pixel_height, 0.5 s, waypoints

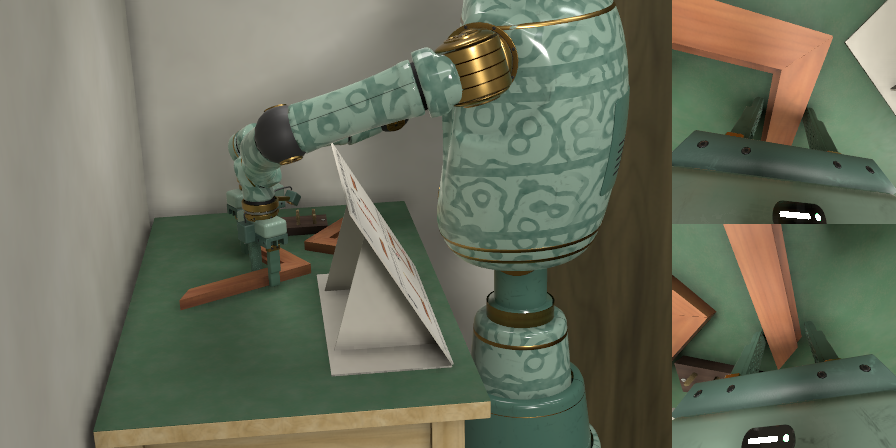R -193 744 2025, 0 100 1, -84 1 -55, 56. L -171 751 1871, 0 100 1, 55 1 -83, 56. Base. Camera 765, -2 33 94, 100 5 0

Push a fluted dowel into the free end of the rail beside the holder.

R261223059500483500466 L264265030500500500500 B500500500
